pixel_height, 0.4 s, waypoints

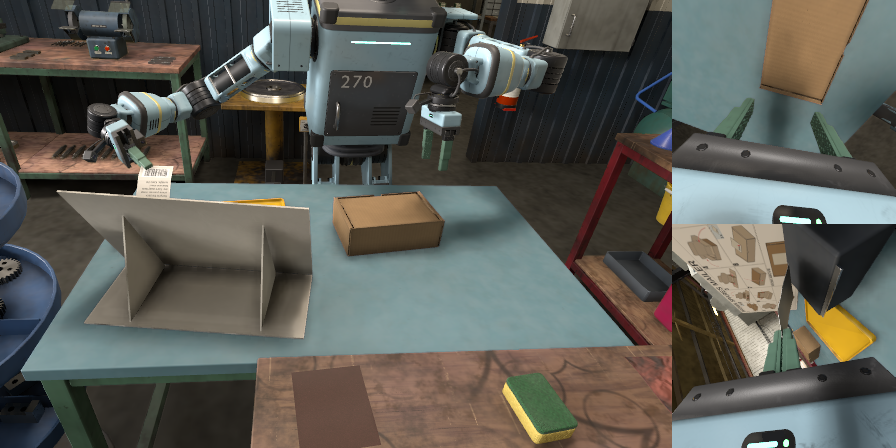R -437 470 968, 73 29 -62, -5 93 37, 0. L 263 412 966, 3 99 -10, -25 10 96, 80. Base. Camera 627, 3 53 84, 100 -6 0

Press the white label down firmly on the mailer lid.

R211168157494495499499 L434158215500500500500 B500500500
